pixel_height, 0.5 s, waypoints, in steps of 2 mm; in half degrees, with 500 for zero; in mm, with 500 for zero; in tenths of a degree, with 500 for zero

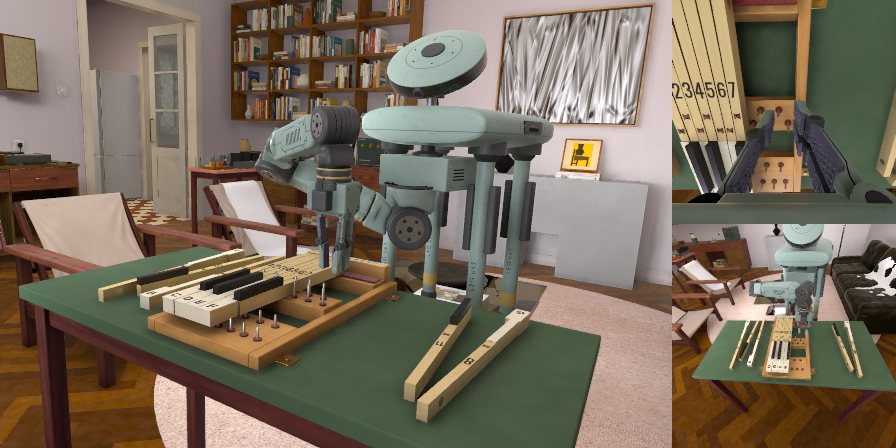R 2 229 870, 2 100 3, 83 0 -56, 24. Base. Camera 1229, 1 18 98, 100 -4 0

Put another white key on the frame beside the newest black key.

R422289499497506502500 B500500500
